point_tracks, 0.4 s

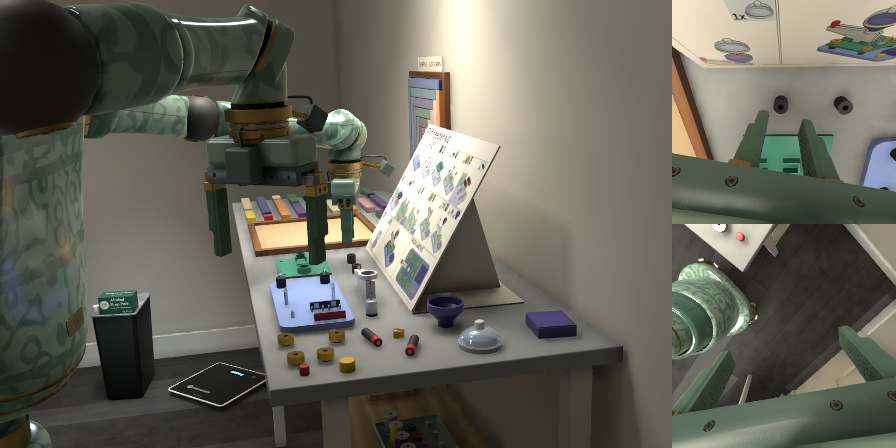R -73 26 789, 5 97 22, 89 6 -46, 110. L 25 23 1482, 5 97 22, -10 23 -97, 33. Base. Camera 414, -5 -97 -22
0: (259.1, 136.3, 0.763)
1: (218.5, 243.0, 0.819)
2: (319.9, 251.6, 0.759)
10: (344.4, 175.9, 1.455)
11: (345.9, 237.3, 1.456)
12: (348.2, 231.1, 1.507)
base: (0.000, 0.000, 0.000)

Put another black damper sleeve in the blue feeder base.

0: (258.9, 136.4, 0.762)
1: (218.3, 243.1, 0.818)
2: (319.7, 251.7, 0.759)
10: (345.7, 176.1, 1.464)
11: (347.5, 237.2, 1.466)
12: (349.7, 230.8, 1.517)
